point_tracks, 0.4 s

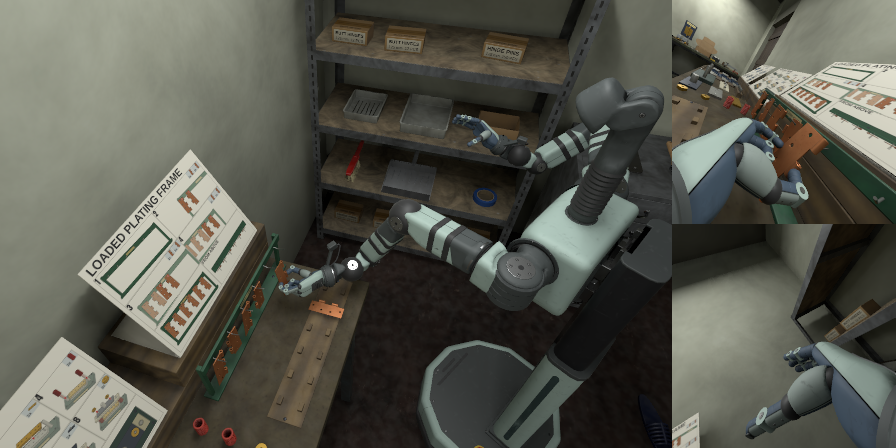R 393 -286 1324, -92 14 -36, -27 -90 34, 81, tips 13 -10 103, 18 89 104, 3 90 105, -11 90 102. L -153 152 1220, -95 -17 27, 31 -63 71, 22, tips 13 -15 91, 14 -63 91, 5 -37 54, -8 -36 48. Base. Camera 1103, -1 -69 -73
0: (494.1, 127.5, 1.367)
1: (469.4, 143.5, 1.306)
2: (457.3, 116.3, 1.341)
3: (0.013, -0.010, 0.103)
4: (0.018, 0.089, 0.104)
5: (0.003, 0.090, 0.105)
6: (-0.011, 0.090, 0.102)
10: (320.9, 285.9, 1.188)
11: (283.9, 271.7, 1.235)
12: (277.9, 282.4, 1.205)
13: (0.013, -0.015, 0.091)
14: (0.014, -0.063, 0.091)
15: (0.005, -0.037, 0.054)
16: (-0.008, -0.036, 0.048)
base: (0.000, 0.000, 0.000)

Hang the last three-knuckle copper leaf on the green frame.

0: (494.1, 127.5, 1.367)
1: (469.3, 143.5, 1.306)
2: (457.2, 116.4, 1.341)
10: (318.3, 285.5, 1.194)
11: (280.7, 273.2, 1.236)
12: (276.7, 280.1, 1.216)
13: (0.014, -0.024, 0.089)
14: (0.015, -0.054, 0.088)
